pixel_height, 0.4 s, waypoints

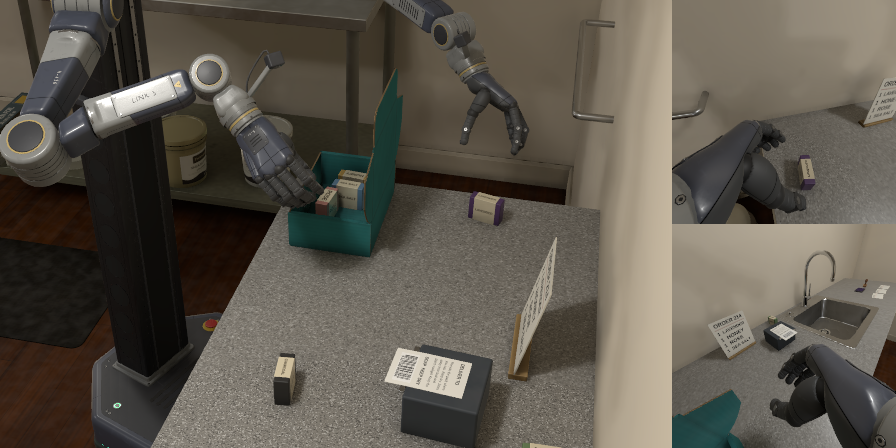R -40 815 1298, 63 77 13, 20 0 -98, 30, tips 15 24 124, 21 70 125, 4 69 125, -13 70 121, -28 72 109. L 296 895 1570, -20 79 -58, -97 -7 25, 82, tips 15 2 125, 21 -96 125, 4 -96 125, -12 -97 122, -27 -94 107. Base. Camera 1031, 0 57 82, 100 0 0

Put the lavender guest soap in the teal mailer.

R311182217t500500500i500500500m500500500r500501500l500500500 L486186070495528494501t500500500i500500500m500500500r500500500l499497499 B500500500
